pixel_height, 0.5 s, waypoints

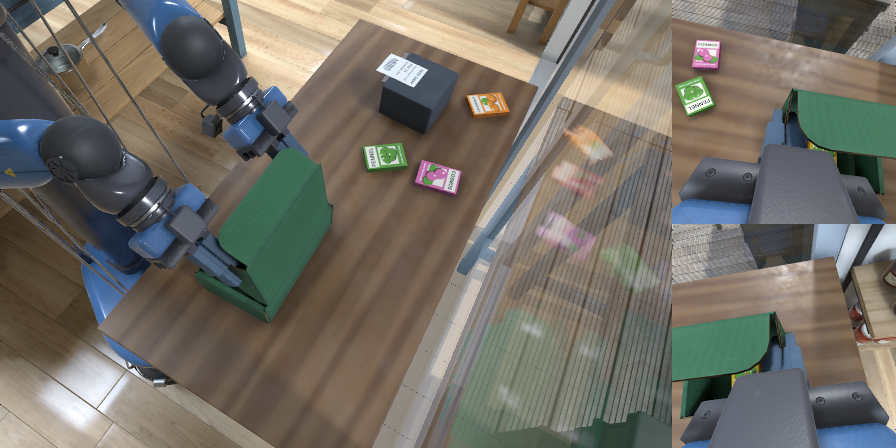R -123 527 214, 63 70 -33, -46 -1 -89, 6. L -33 526 378, 63 70 -35, -49 0 -87, 6. Base. Camera 668, 2 88 48, 100 -3 0

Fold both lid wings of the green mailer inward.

R222268118485516460494 L290176119476484465494 B500500500
